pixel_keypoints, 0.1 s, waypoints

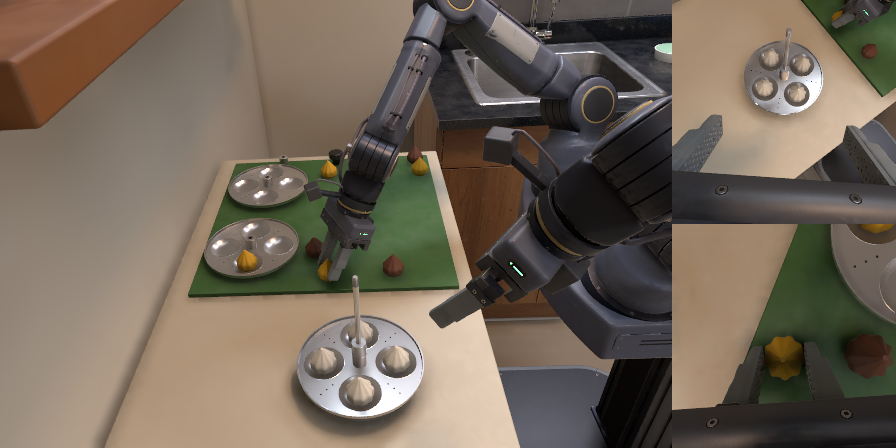R -13 80 969, -34 86 39, -41 -51 75, 35. L 145 61 547, -38 47 79, 65 -47 59, 110. Base. Camera 659, -6 -81 -58

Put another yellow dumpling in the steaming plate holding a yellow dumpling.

R514472495497568497486546493 L716506501 B500500500
